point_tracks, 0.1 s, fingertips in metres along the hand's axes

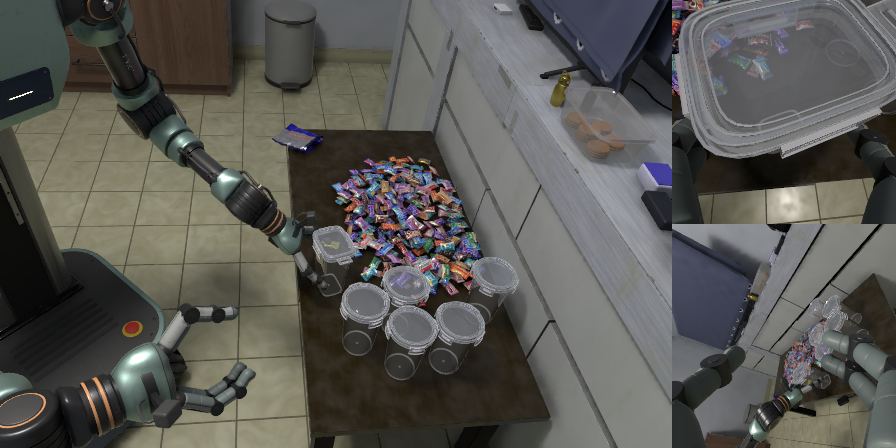R -126 151 665, 78 -27 56, 13 95 27, 66, tips 0 -43 141, 12 41 143, -12 41 143. L -32 87 1215, 64 56 53, 0 69 -72, 112, tips 0 65 145, 12 -64 147, -12 -64 147. Camera 1383, 9 -72 -69
0: (139.9, 385.5, 0.598)
1: (228.2, 312.3, 0.653)
2: (240.7, 373.3, 0.677)
3 thumb: (0.000, -0.043, 0.141)
4 index: (0.012, 0.041, 0.143)
5 middle: (-0.012, 0.041, 0.143)
10: (285.0, 232.2, 1.151)
11: (320.4, 283.1, 1.167)
12: (321.6, 240.4, 1.262)
13 thumb: (0.000, 0.065, 0.145)
14 index: (0.012, -0.064, 0.147)
15 middle: (-0.012, -0.064, 0.147)

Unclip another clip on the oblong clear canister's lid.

0: (139.9, 385.5, 0.598)
1: (228.2, 312.2, 0.653)
2: (240.7, 373.5, 0.677)
3 thumb: (0.000, -0.042, 0.141)
4 index: (0.012, 0.041, 0.142)
5 middle: (-0.012, 0.041, 0.142)
10: (285.4, 227.2, 1.164)
11: (315.1, 281.8, 1.170)
12: (325.3, 240.2, 1.266)
13 thumb: (0.000, 0.065, 0.146)
